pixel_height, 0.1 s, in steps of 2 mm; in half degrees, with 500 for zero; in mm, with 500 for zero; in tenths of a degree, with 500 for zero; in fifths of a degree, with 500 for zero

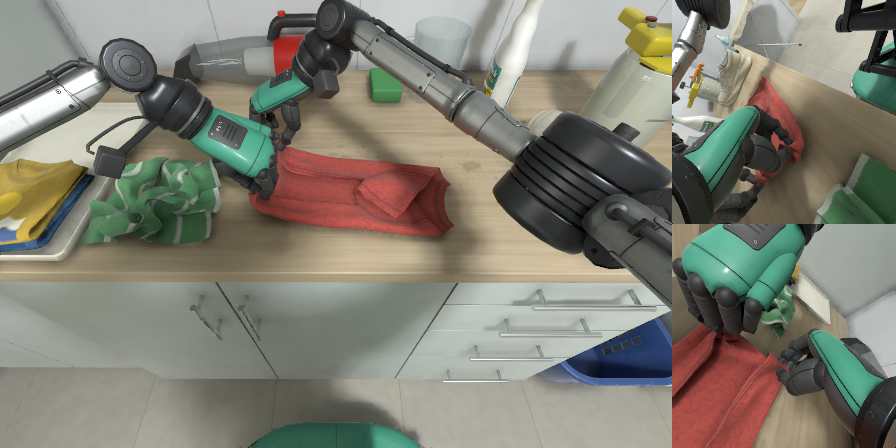R -101 369 455, -5 100 1, -100 -5 4, 1, tips 16 45 121, 21 61 125, 4 60 124, -12 57 122, -28 58 109. L -118 369 345, 5 97 24, -96 -2 27, 0, tips 13 -40 122, 21 -53 124, 6 -45 62, -10 -43 56, -22 -42 51. Base. Head 0 46. Camera 1292, 0 80 60, 100 0 0

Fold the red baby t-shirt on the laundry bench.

R279139466500503501499t501511495i500490497m500496498r500501500l500500500 L261186467499495501500t504484493i499517492m500501501r500500500l500500500 B500500500
